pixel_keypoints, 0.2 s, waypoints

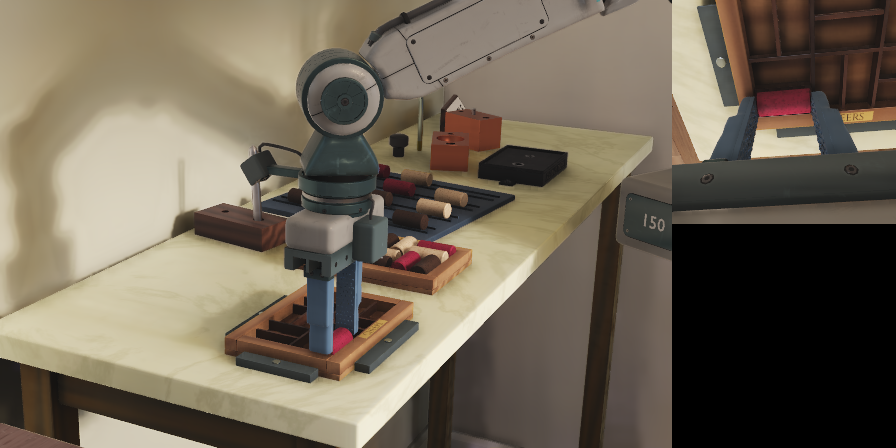R -2 99 1007, -2 95 30, 45 -26 85, 43. Base. Camera 1248, 2 -95 -30

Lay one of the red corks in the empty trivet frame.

R499475501477680495515638507 B500500500
